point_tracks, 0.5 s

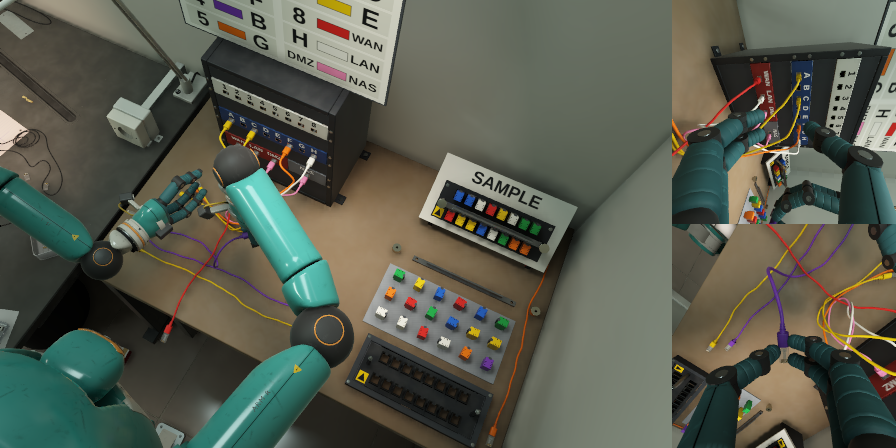R -166 13 1093, -3 44 90, -33 -85 41, 7, tips 0 -12 145, 12 12 147, -12 11 146. L -285 -81 1125, 61 -63 47, 19 -46 -87, 42, tips 0 30 145, 12 -29 147, -12 -29 147. Base. Camera 1171, 3 -43 -90
0: (243.9, 200.7, 0.986)
1: (252.9, 235.6, 1.088)
2: (249.3, 223.9, 1.099)
3: (0.000, -0.012, 0.145)
4: (0.012, 0.012, 0.147)
5: (-0.012, 0.011, 0.146)
10: (149.3, 220.1, 1.068)
11: (194.4, 174.6, 1.098)
12: (195.3, 190.8, 1.152)
13: (0.000, 0.030, 0.145)
14: (0.012, -0.029, 0.147)
15: (-0.012, -0.029, 0.147)
base: (0.000, 0.000, 0.000)

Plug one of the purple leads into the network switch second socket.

0: (244.6, 200.7, 0.986)
1: (253.0, 234.0, 1.089)
2: (250.3, 225.3, 1.098)
3: (0.000, -0.003, 0.141)
4: (0.012, 0.005, 0.144)
5: (-0.012, 0.005, 0.144)
10: (154.7, 247.1, 1.087)
11: (209.1, 213.3, 1.100)
12: (216.4, 235.9, 1.142)
13: (0.000, 0.031, 0.145)
